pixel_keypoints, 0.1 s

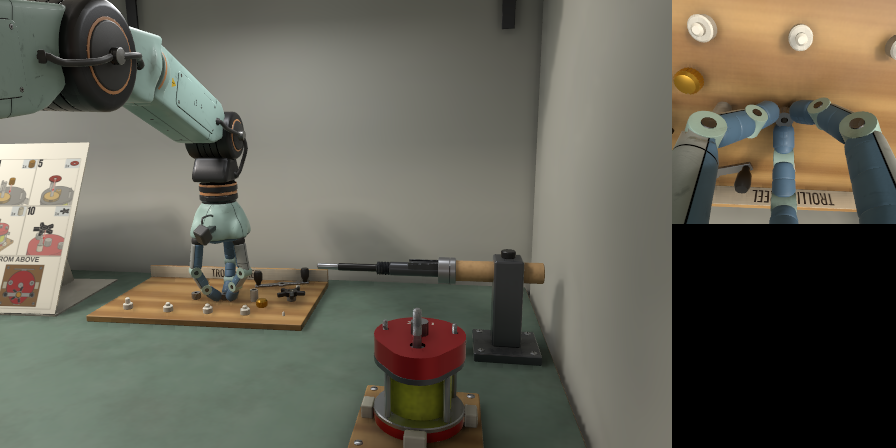R -181 109 912, 2 98 21, -82 -10 56, 10, tips 0 -13 146, 12 7 146, -11 6 146. Base. Camera 309, -3 -98 -20

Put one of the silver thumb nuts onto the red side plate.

R384490500393599503385596497t500510494i486492493m514492493
